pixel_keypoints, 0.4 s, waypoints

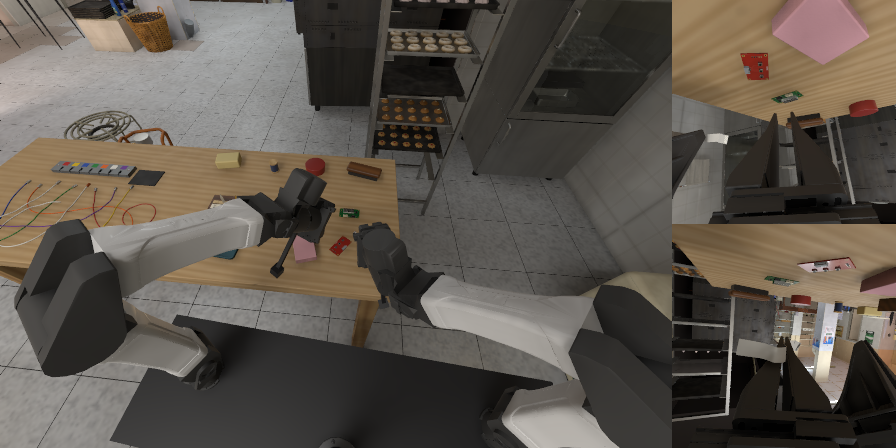R 71 48 650, -18 -51 84, -98 17 -11, 1. L -45 25 664, 34 -3 94, -85 -43 30, 13. Camera 648, 0 -60 -80

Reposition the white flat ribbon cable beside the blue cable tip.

R538582532530541539525542541
